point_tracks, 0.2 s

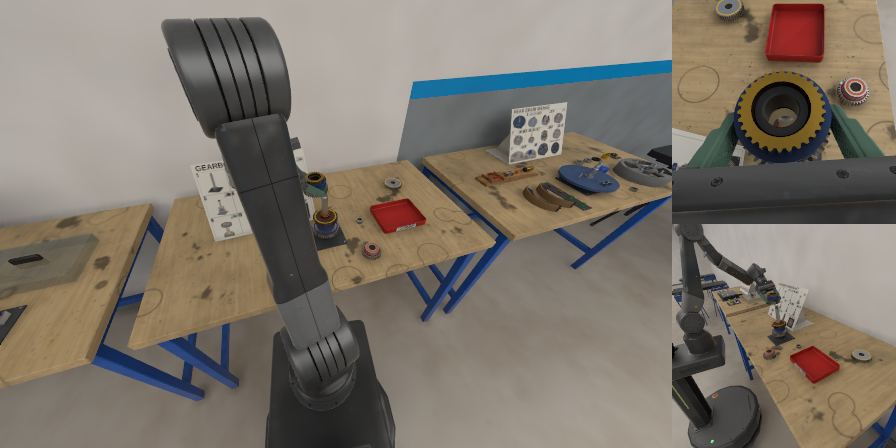R -70 -126 741, 67 24 70, 44 63 -64, 82. Camera 688, 0 -71 -70
0: (283.9, 170.1, 0.657)
1: (308.3, 177.2, 0.774)
2: (320.1, 193.4, 0.709)

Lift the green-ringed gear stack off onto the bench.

0: (271.1, 174.2, 0.649)
1: (298.3, 181.4, 0.762)
2: (308.1, 196.5, 0.704)
